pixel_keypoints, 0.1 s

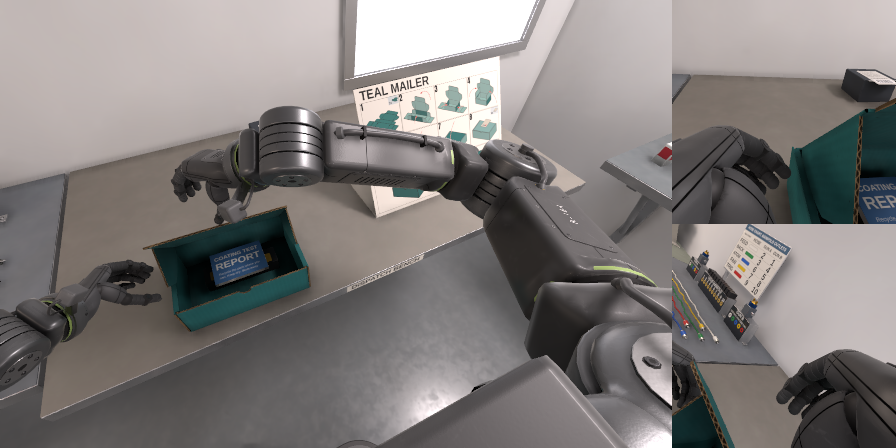R -196 -26 455, -36 58 73, -82 -58 5, 48, tips 12 9 105, 18 70 105, 3 69 105, -10 70 102, -23 72 92. L -320 103 533, 59 18 79, 57 59 -57, 50, tips 12 -8 104, 18 -71 105, 3 -71 105, -10 -72 102, -23 -73 92. Base. Camera 582, 0 -66 -76

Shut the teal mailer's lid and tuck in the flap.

R373389505388501503349459504t500499500i500500500m500500500l500500500 L244584538334611530322566533t500500500i500500500m500500500r500500500l500500500 B500500500
